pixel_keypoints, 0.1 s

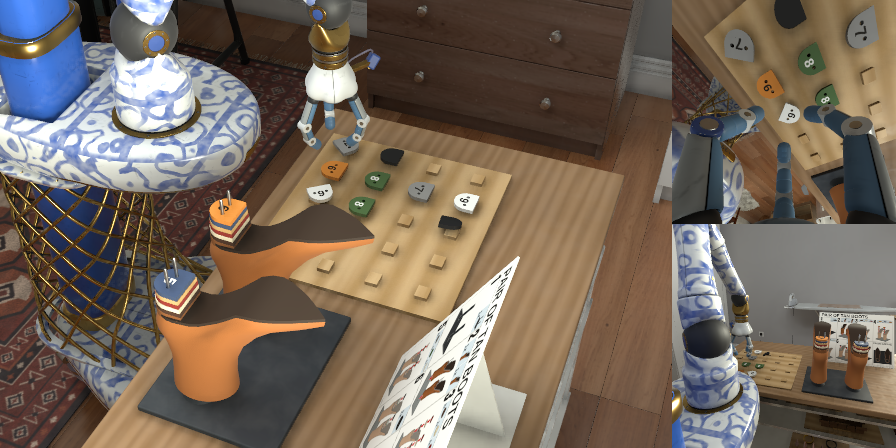R -6 -158 1648, 2 75 67, 12 66 -74, 52, tips 0 -34 147, 29 17 147, -30 17 146. Base. Camera 1100, -2 -75 -66

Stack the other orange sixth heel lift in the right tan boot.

R492294530492359529497397528i500500500m501499500
